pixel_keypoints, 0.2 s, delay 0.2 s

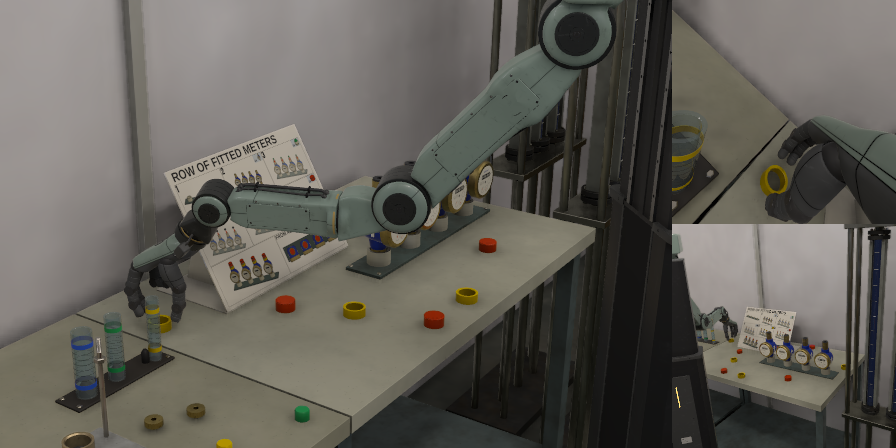R -337 163 2045, 0 93 37, -90 -16 40, 56, tips 19 19 149, 31 94 150, 9 94 150, -14 49 79. Base. Camera 941, 0 -93 -37

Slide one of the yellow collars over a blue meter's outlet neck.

R321553504337643505311635502t501509500i500491500m500491500r500500500 B500500500
